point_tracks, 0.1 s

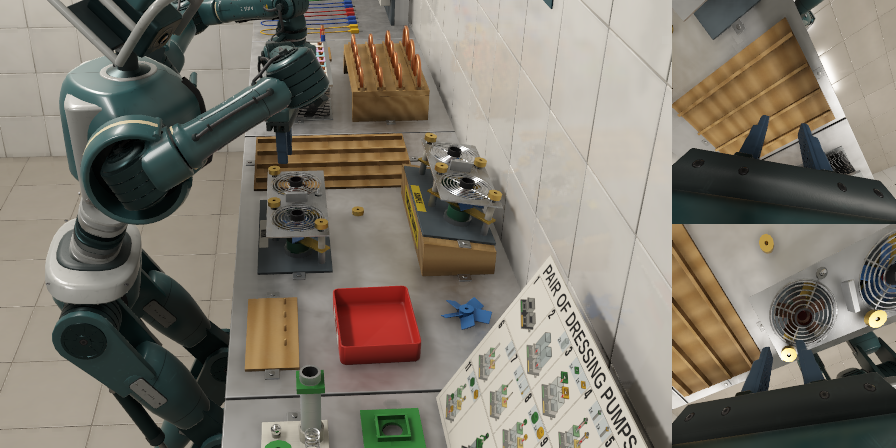R -107 -148 1849, 2 87 49, -15 49 -86, 34. L -99 -301 2021, -1 86 51, -75 -34 57, 42. Base. Camera 942, 0 -86 -51
0: (281.1, 98.8, 1.790)
1: (286.4, 147.1, 1.872)
2: (281.4, 157.9, 1.826)
10: (290.8, 41.4, 1.960)
11: (282.2, 88.4, 2.039)
12: (301.5, 95.3, 2.004)
base: (0.000, 0.000, 0.000)

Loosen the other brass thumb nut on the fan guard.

0: (273.0, 98.1, 1.793)
1: (281.3, 146.5, 1.874)
2: (270.4, 156.8, 1.831)
10: (290.8, 41.5, 1.961)
11: (282.2, 88.5, 2.039)
12: (301.5, 95.4, 2.004)
